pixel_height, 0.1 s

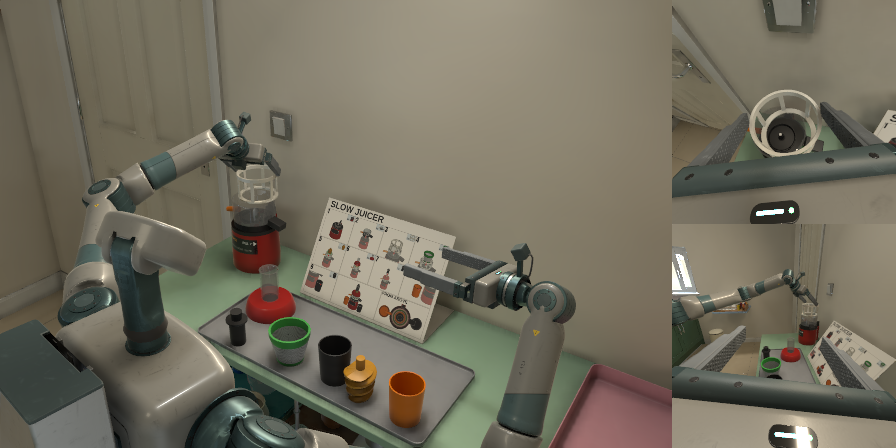R 195 652 1090, -74 7 66, 67 14 73, 128. L -235 715 1735, 18 65 73, 97 0 -24, 122. Camera 1057, 0 46 89, 100 -1 0

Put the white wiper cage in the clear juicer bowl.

R429261406500500500500 L251167335500494501488
